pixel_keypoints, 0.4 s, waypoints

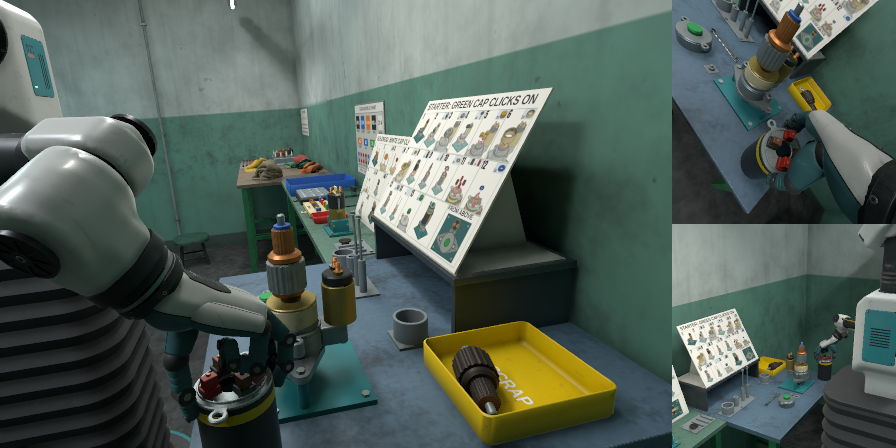R -102 160 403, 6 96 26, 80 -20 56, 69, tips 15 8 125, 25 92 125, 6 92 125, -10 41 57, -22 41 53. Base. Camera 361, -7 -96 -25

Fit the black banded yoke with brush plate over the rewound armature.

R367433449346644460422605446t503542490i498477500m500479497r500500500l500500499 B500500500
